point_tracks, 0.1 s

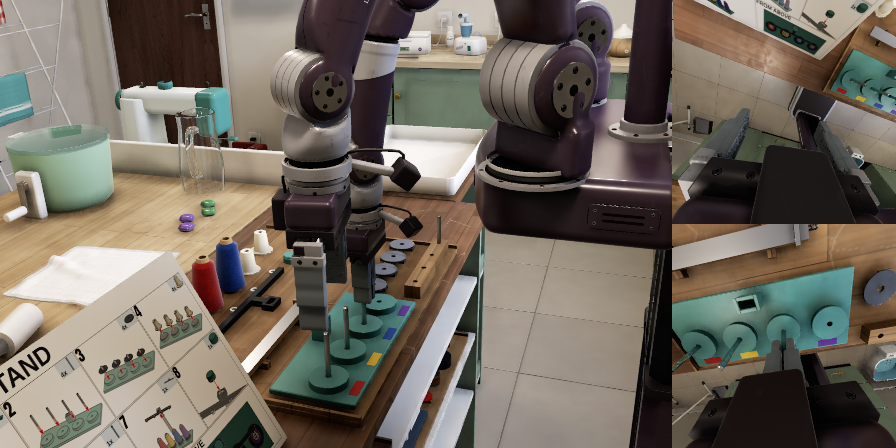R 46 112 1203, 5 93 37, 36 -37 86, 7. L -12 75 792, 5 92 38, 19 -39 90, 94. Base. Camera 650, -4 -93 -38
0: (360.3, 223.5, 1.158)
1: (360.7, 295.7, 1.192)
2: (366.1, 288.3, 1.215)
10: (317.2, 187.1, 0.746)
11: (333.9, 269.2, 0.844)
12: (311.9, 319.7, 0.741)
base: (0.000, 0.000, 0.000)

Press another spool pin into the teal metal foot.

0: (360.8, 228.7, 1.162)
1: (361.9, 299.5, 1.198)
2: (365.9, 293.9, 1.216)
10: (317.2, 186.9, 0.746)
11: (333.9, 269.0, 0.844)
12: (311.9, 319.5, 0.741)
